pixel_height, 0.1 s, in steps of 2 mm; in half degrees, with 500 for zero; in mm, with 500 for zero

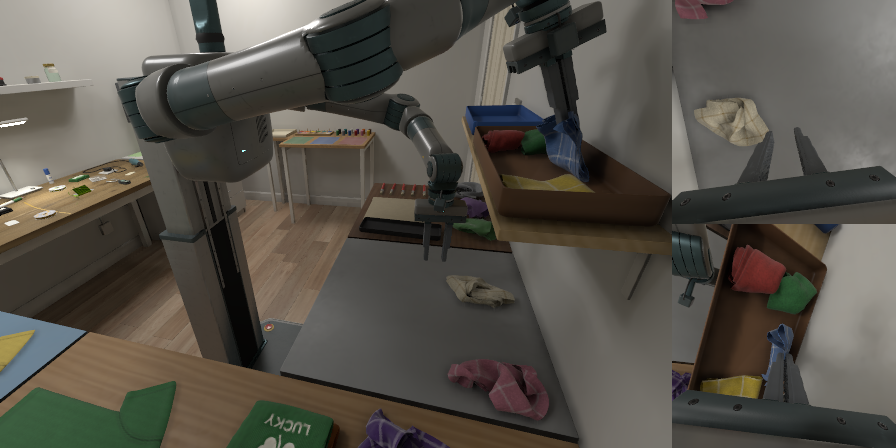R 409 121 595, 41 91 -4, 91 -41 -8, 3. L 255 515 769, 0 100 0, -98 0 19, 38. Camera 1377, -2 46 89, 100 5 0

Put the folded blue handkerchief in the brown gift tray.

R551132616501500507499 L434255431500500500500
